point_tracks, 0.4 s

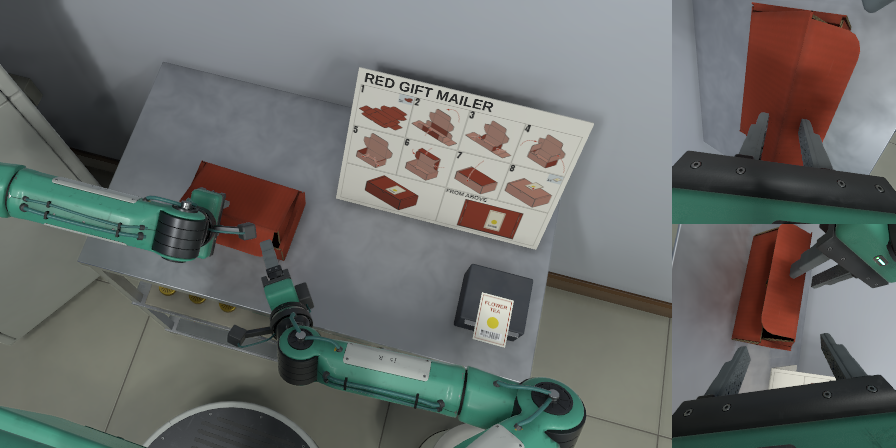R -111 73 1169, -27 -63 73, -18 -71 -68, 84. L -215 -15 1212, 12 -14 98, -24 96 17, 36. Base. Camera 1263, 1 -35 -94
0: (287.2, 313.2, 1.082)
1: (279.7, 282.7, 1.205)
2: (265.2, 244.0, 1.134)
10: (197.5, 223.9, 1.094)
11: (215.7, 229.2, 1.217)
12: (222.1, 200.1, 1.208)
base: (0.000, 0.000, 0.000)

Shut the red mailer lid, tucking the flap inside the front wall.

0: (265.9, 293.9, 1.073)
1: (259.2, 281.1, 1.201)
2: (264.8, 231.1, 1.155)
10: (197.4, 223.8, 1.095)
11: (215.6, 229.1, 1.217)
12: (222.0, 199.9, 1.208)
